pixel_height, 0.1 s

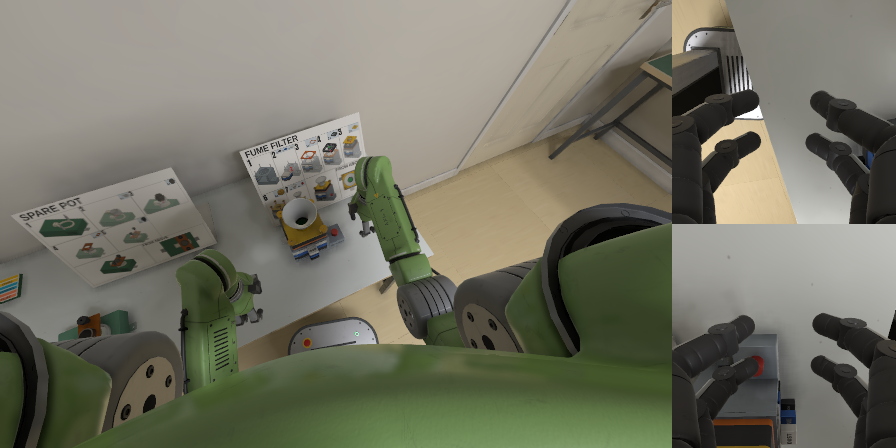R 86 721 367, -1 100 0, 42 0 -91, 42, tips 19 -29 146, 18 29 147, -18 29 147, -18 -29 146. L -220 675 110, 0 100 0, -18 0 98, 37, tips 19 26 147, 18 -26 146, -18 -26 147, -18 26 147. Base. Camera 859, 0 89 45, 100 0 0

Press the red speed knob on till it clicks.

R363221139500500499500t500500500i500500500m500500500r500500500 L251301184500500500499i500500500m500500500r500500500 B500500500
